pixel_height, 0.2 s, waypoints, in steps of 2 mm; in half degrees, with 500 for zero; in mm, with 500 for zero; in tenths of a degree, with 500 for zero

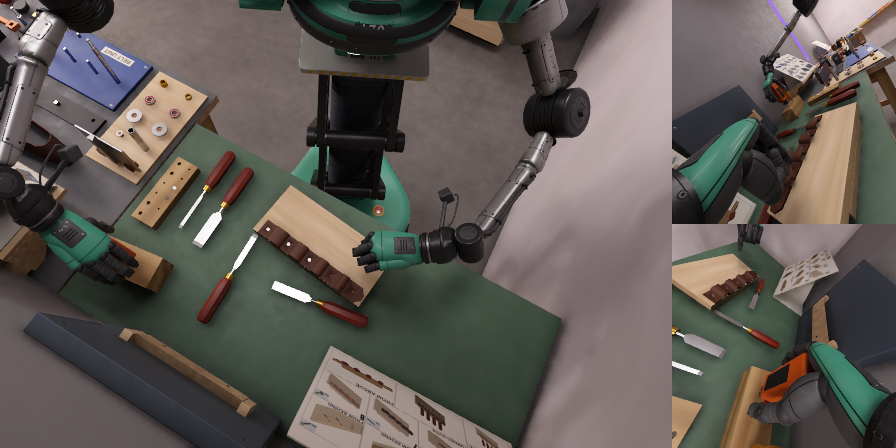R -400 757 201, -1 100 -1, 79 0 -61, 73, tips 39 2 123, 21 90 125, 4 90 126, -13 90 121, -27 92 108. L 82 804 219, -50 86 0, 86 50 1, 0, tips 21 -44 81, 18 -48 125, 6 -44 74, -10 -40 66, -22 -39 60. Base. Camera 1732, 3 94 33, 100 -4 0

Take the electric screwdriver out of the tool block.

R115251487500500500499t500500500i500501500m500501500r500500500l500500500 L360251464t500500500i499500500r500500500l500500500 B500500500
